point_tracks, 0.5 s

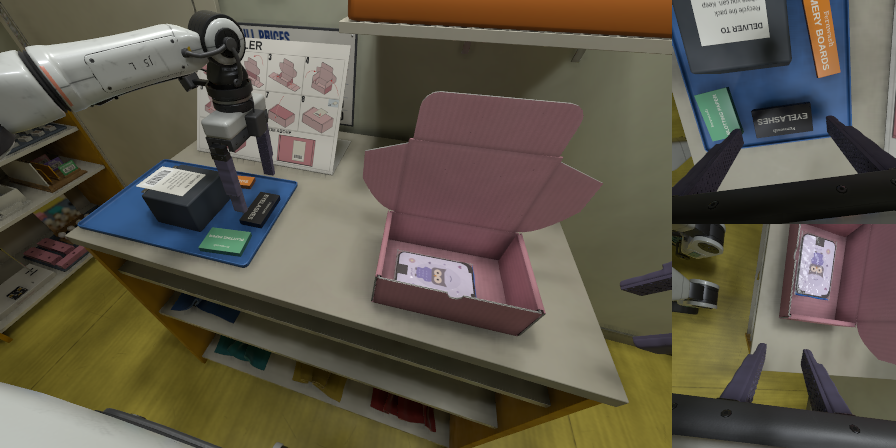R 329 94 285, -10 47 88, 27 -84 48, 50. L -168 -79 567, 0 71 70, 26 -68 68, 118. Base. Head 16 45. Camera 1218, 0 -71 -71
0: (851.2, 281.1, 0.179)
1: (657.9, 347.9, 0.268)
2: (639.4, 281.6, 0.301)
10: (240.3, 130.7, 0.482)
11: (268.6, 167.4, 0.614)
12: (237.7, 206.3, 0.519)
base: (0.000, 0.000, 0.000)
head: (0.281, 0.787)

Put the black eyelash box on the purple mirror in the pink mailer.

0: (851.8, 281.3, 0.179)
1: (658.2, 348.0, 0.268)
2: (639.6, 281.6, 0.301)
10: (247.1, 158.7, 0.522)
11: (272.4, 187.4, 0.654)
12: (244.5, 227.1, 0.559)
head: (0.278, 0.786)
